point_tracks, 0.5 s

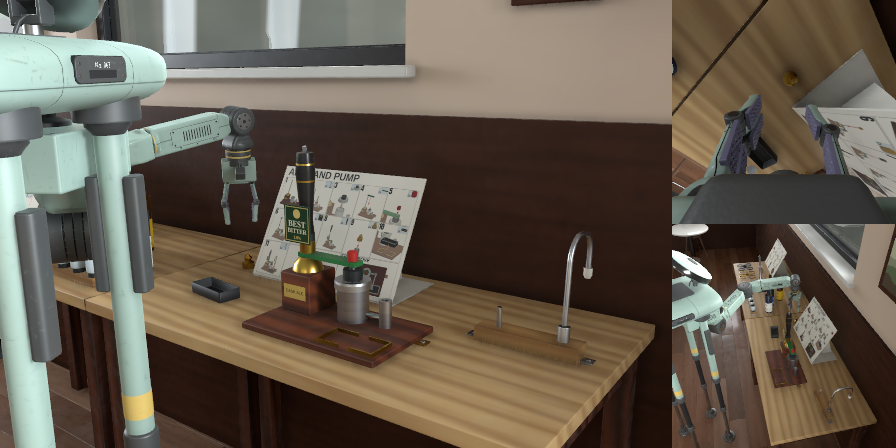R -245 -22 1763, 1 96 29, 98 -6 17, 56. Base. Camera 522, -2 -97 -23
0: (237.9, 168.7, 1.729)
1: (225.1, 215.1, 1.757)
2: (254.8, 213.5, 1.770)
base: (0.000, 0.000, 0.000)

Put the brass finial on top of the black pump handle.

0: (243.7, 185.1, 1.780)
1: (231.9, 231.3, 1.794)
2: (260.1, 228.3, 1.820)
